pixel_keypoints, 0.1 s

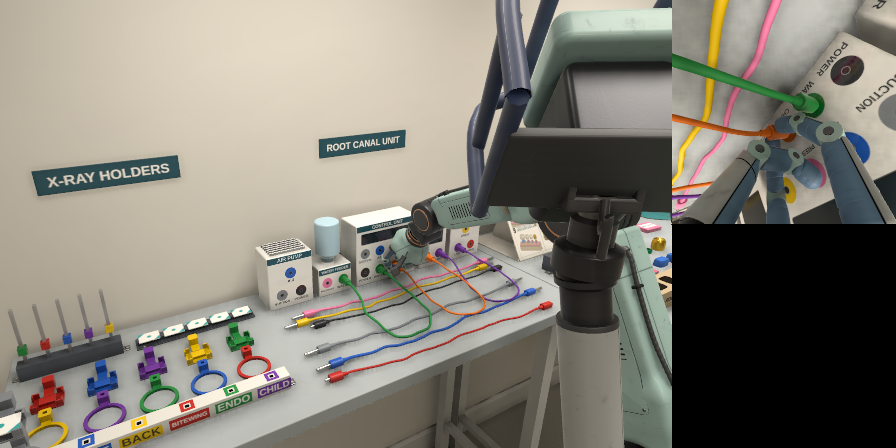R 157 105 1151, -21 50 84, -47 -81 36, 22, tips 0 28 101, 12 -9 140, -13 -8 141. Base. Camera 553, -2 -93 -36

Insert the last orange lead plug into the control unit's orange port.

R578524515558565510554550506t500500500i480507493m520505493 B500500500
